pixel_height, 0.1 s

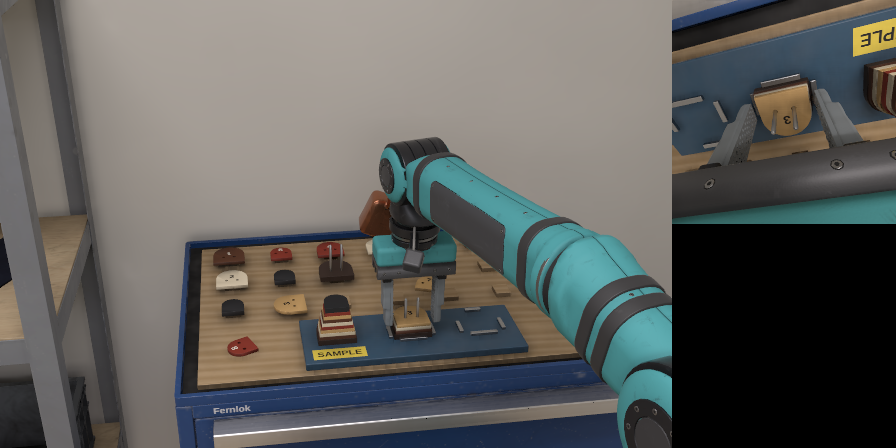R 103 652 1034, 0 100 0, -99 0 -13, 59. Base. Camera 705, 0 44 90, 100 1 0

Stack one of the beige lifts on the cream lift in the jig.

R411310058 B500500500
